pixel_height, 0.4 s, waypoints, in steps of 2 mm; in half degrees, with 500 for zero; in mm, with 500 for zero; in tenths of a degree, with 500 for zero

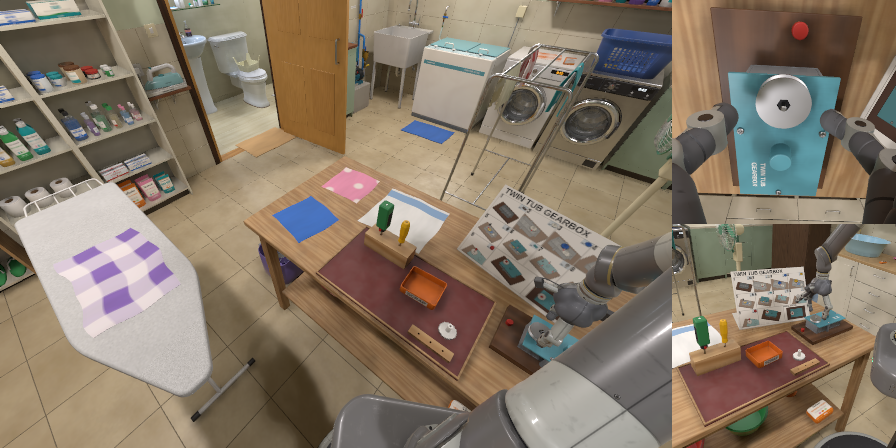R 593 749 334, 0 100 0, 65 0 76, 73, tips 0 -53 176, 30 125 157, 0 43 178, -30 125 157. Base. Camera 1680, 0 72 70, 100 0 0

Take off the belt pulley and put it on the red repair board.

R546327459499500500494t500505500i500499500m500499500r500500500 B500500500
